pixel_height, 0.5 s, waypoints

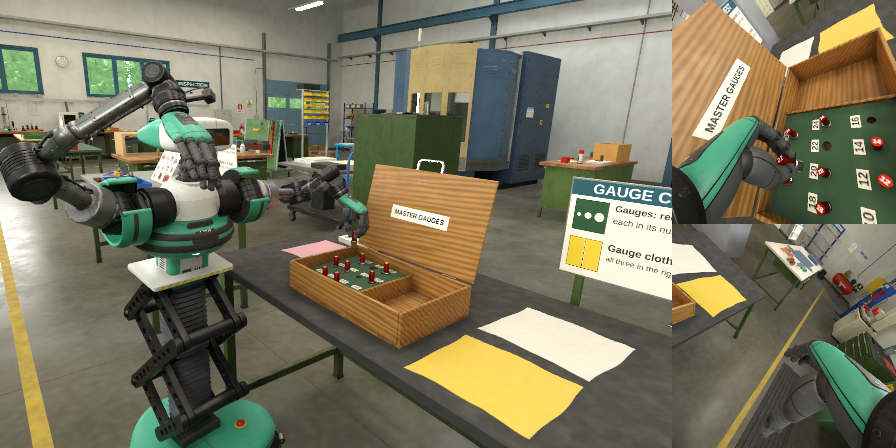R -275 132 854, 0 100 0, 75 0 -66, 96, tips 15 -12 123, 21 106 124, 4 106 125, -13 107 122, -28 104 102. L 73 385 1372, 0 100 0, -96 0 29, 8, tips 15 -33 124, 24 -53 125, 6 -59 126, -10 -43 56, -22 -42 51. Base. Camera 573, 1 25 97, 100 -3 0

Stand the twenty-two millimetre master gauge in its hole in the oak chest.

R198179441 L360255134499498499492t501484494i499505498m499512494r500500500l500500500 B500500500
